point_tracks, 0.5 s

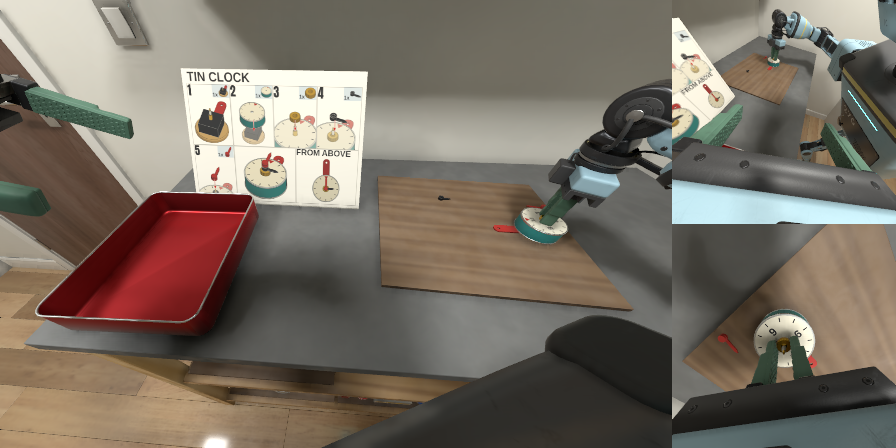R 444 -18 468, 0 70 72, -53 61 -59, 19. L -223 -60 193, 91 21 37, 11 72 -69, 110. Base. Camera 1237, 0 -70 -71
0: (595.3, 163.7, 0.382)
1: (547.3, 209.2, 0.479)
2: (547.8, 220.1, 0.457)
10: (-162.4, 94.5, 0.149)
11: (9.9, 202.6, 0.149)
12: (118.6, 122.3, 0.238)
base: (0.000, 0.000, 0.000)

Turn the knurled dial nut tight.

0: (594.2, 164.3, 0.384)
1: (547.0, 208.0, 0.486)
2: (547.7, 222.9, 0.454)
10: (-159.5, 94.9, 0.150)
11: (11.8, 202.3, 0.149)
12: (119.5, 122.5, 0.239)
